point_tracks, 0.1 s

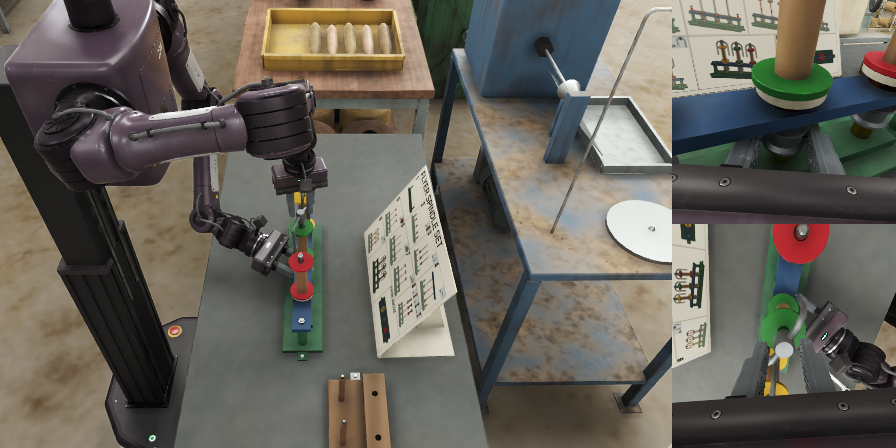R -79 -34 1220, -2 70 72, -96 18 -21, 30. L -81 116 1376, 89 45 -8, -39 65 -65, 38. Base. Camera 1124, 2 -70 -72
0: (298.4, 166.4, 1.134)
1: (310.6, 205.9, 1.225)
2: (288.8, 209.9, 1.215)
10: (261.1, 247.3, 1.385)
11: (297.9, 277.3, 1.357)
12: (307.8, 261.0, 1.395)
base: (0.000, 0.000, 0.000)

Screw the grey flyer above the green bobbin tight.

0: (298.1, 166.4, 1.133)
1: (308.5, 202.7, 1.231)
2: (291.0, 212.8, 1.208)
10: (260.9, 247.1, 1.385)
11: (301.1, 271.6, 1.370)
12: (304.5, 265.9, 1.383)
